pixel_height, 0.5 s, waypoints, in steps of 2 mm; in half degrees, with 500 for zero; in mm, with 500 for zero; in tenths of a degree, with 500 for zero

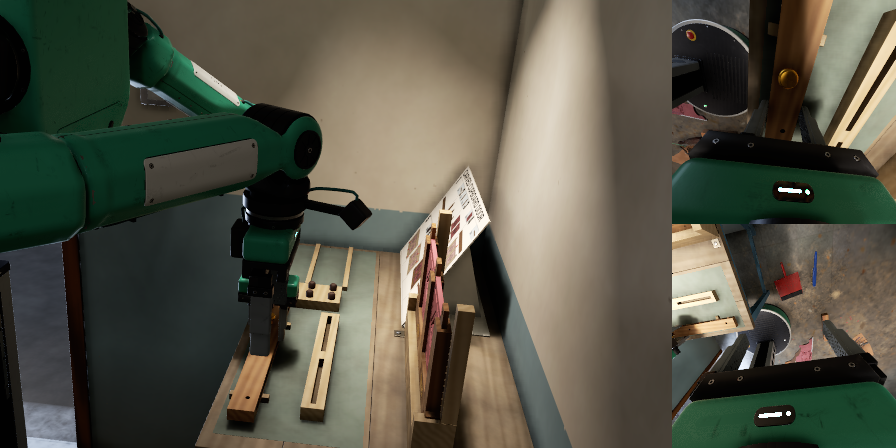R -48 381 687, 0 100 0, -8 0 -100, 110. L -85 679 1164, 0 100 0, 100 0 -8, 45. Base. Camera 1519, 3 35 93, 100 -7 0

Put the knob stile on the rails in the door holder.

R269316569500500500500 L267315440498484492490 B500500500
